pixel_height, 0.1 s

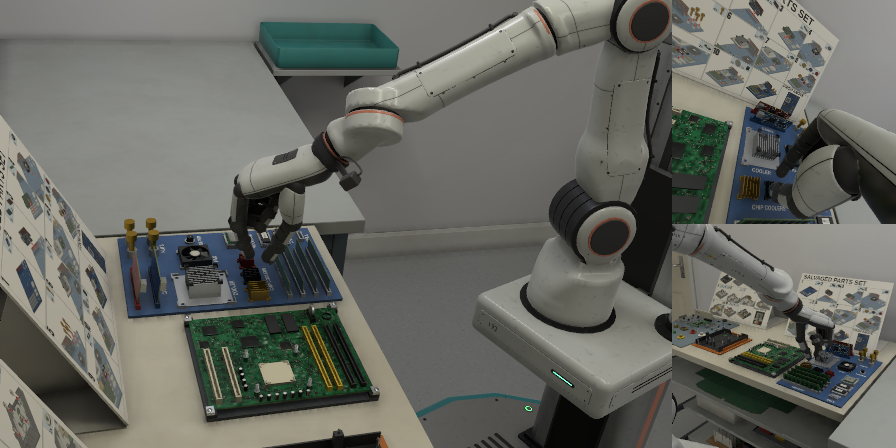R -47 716 1153, -8 100 1, -99 -8 11, 0, tips 22 51 177, 23 82 178, 9 62 105, -14 57 93, -31 55 84. Base. Camera 791, 5 49 87, 99 -11 0

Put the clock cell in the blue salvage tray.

R283266073499482501500t500500500i500499500m499500500r500500500l501500500 B500500500
